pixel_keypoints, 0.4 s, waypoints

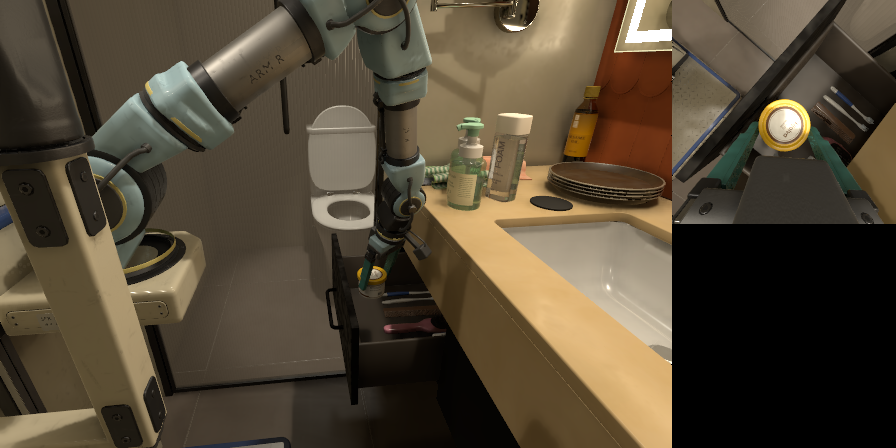R 93 126 836, -15 75 65, 75 -34 56, 70. Camera 1117, -1 -91 -42

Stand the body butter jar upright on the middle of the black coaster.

R559426390532504410562487399
